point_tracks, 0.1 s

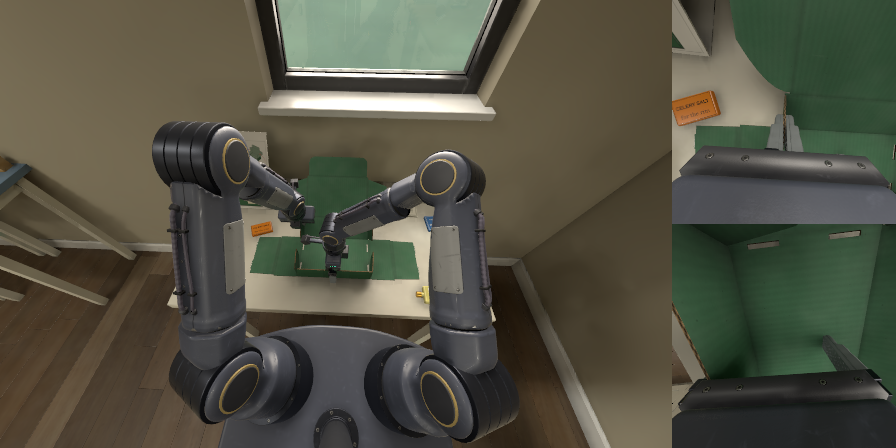R -6 140 808, 0 57 82, 6 -82 57, 110. L -123 -8 835, 2 25 97, 100 4 -3, 2. Base. Head 3 54. Camera 750, 0 -59 -81
0: (333.1, 246.3, 0.709)
1: (331.9, 280.7, 0.771)
2: (334.4, 246.6, 0.844)
10: (294.8, 211.0, 0.719)
11: (304.2, 221.0, 0.834)
12: (298.1, 220.8, 0.835)
base: (0.000, 0.000, 0.000)
head: (0.061, 0.943)

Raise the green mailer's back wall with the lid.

0: (333.4, 246.3, 0.714)
1: (332.1, 281.2, 0.773)
2: (334.8, 247.5, 0.849)
10: (293.8, 224.1, 0.704)
11: (303.9, 226.0, 0.823)
12: (298.2, 225.7, 0.824)
head: (0.060, 0.943)
